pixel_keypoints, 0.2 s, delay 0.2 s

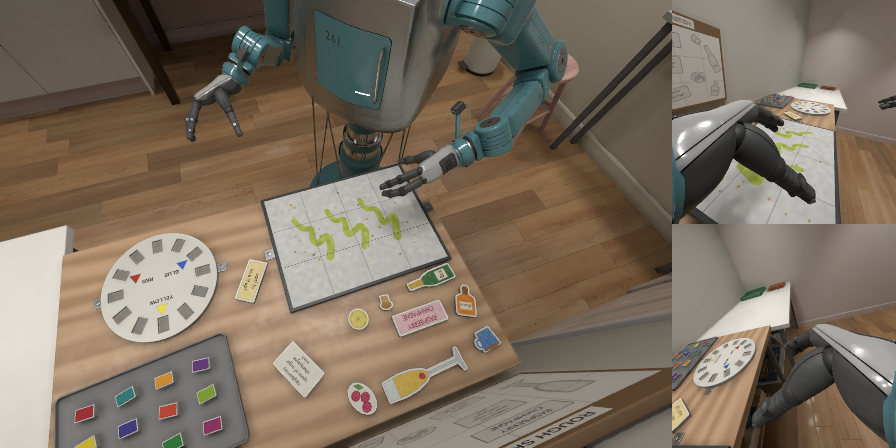R -293 -219 723, 7 99 12, -100 7 1, 96, tips 15 -12 123, 21 106 124, 4 106 125. L 137 -117 700, -76 7 65, 45 -65 60, 96, tips 15 12 123, 21 -106 124, 4 -106 125. Base. Camera 676, 2 -46 -89

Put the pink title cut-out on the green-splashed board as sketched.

R374293512403366512356372513 L608409501565405501548446501 B500500500
